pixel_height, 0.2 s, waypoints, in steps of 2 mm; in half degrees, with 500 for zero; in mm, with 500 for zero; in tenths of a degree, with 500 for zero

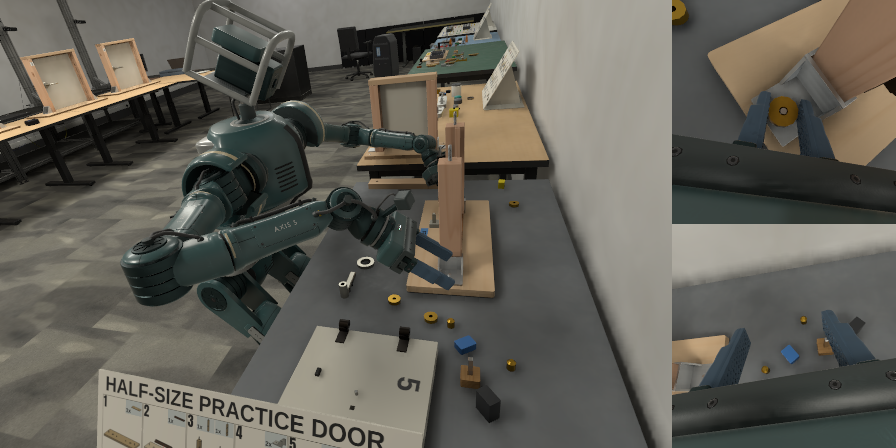R 131 426 578, 80 58 -17, -20 -1 -98, 75. L 301 591 1159, 33 71 -62, -87 -1 -48, 28. Base. Camera 1378, -7 48 88, 99 14 0

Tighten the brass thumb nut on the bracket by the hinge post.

R444266476 L455197393501538500491 B500500500
